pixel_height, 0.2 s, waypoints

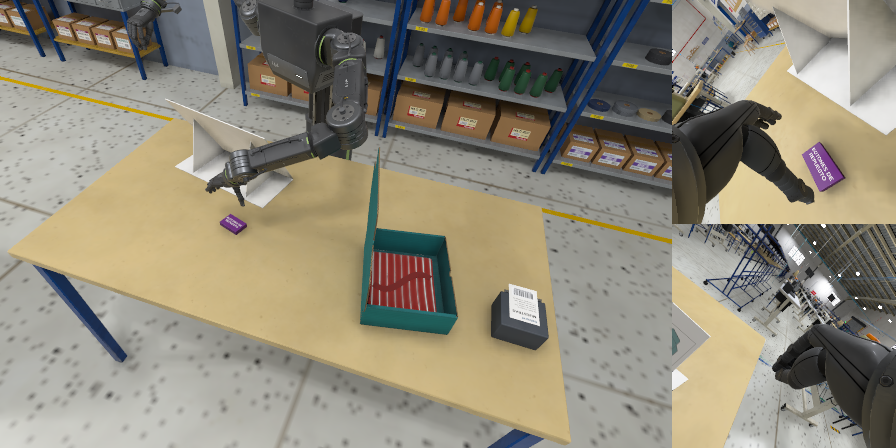R -622 521 1305, -12 95 -29, -35 -31 -88, 0, tips 9 35 104, 18 40 105, 3 43 106, -11 42 102, -23 44 92. L -280 777 850, -2 100 1, 82 2 -57, 81, tips 12 17 100, 18 -95 102, 3 -96 102, -11 -96 99, -23 -93 82. Base. Camera 906, 5 72 69, 100 -7 0

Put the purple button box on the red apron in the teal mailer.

R143045385t499502499i500499500m500498499r500501500l500500500 L229203099t500498501i500502500m500500500r500501500l500501501 B500500500
